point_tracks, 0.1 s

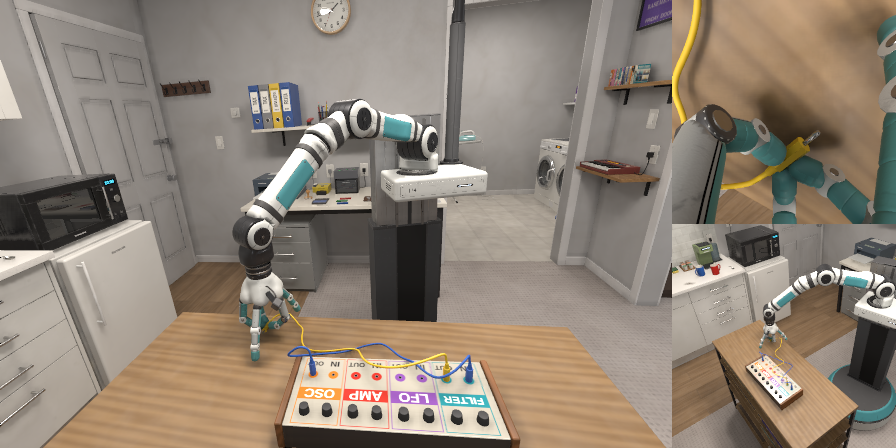R -169 257 786, 6 94 33, -93 -7 37, 7, tips 0 -12 132, 96 -31 142, 7 9 132, -7 10 132, -94 -31 143. Base. Camera 505, -7 -94 -33
0: (260.3, 283.8, 0.747)
1: (271.7, 327.3, 0.781)
2: (262.4, 325.2, 0.792)
3: (0.000, -0.012, 0.132)
4: (0.096, -0.031, 0.142)
5: (0.007, 0.009, 0.132)
6: (-0.007, 0.010, 0.132)
7: (-0.094, -0.031, 0.143)
base: (0.000, 0.000, 0.000)

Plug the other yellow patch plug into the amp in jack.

0: (258.6, 275.7, 0.740)
1: (269.0, 319.6, 0.776)
2: (262.1, 318.2, 0.783)
3: (0.000, 0.002, 0.119)
4: (0.090, -0.029, 0.145)
5: (-0.001, -0.002, 0.122)
6: (0.001, -0.001, 0.121)
7: (-0.093, -0.030, 0.144)
